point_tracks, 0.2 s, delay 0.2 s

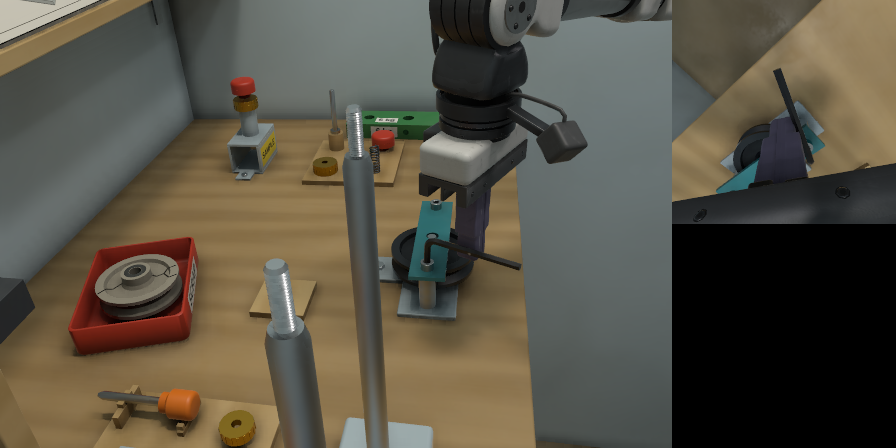R 129 19 588, 7 85 52, -64 44 -63, 0. Base. Camera 421, -8 -85 -52
0: (475.8, 126.0, 0.526)
1: (475.2, 238.3, 0.595)
2: (464.7, 247.9, 0.582)
base: (0.000, 0.000, 0.000)

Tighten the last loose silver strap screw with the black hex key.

0: (392.2, 148.2, 0.502)
1: (402.3, 262.7, 0.570)
2: (389.7, 273.4, 0.558)
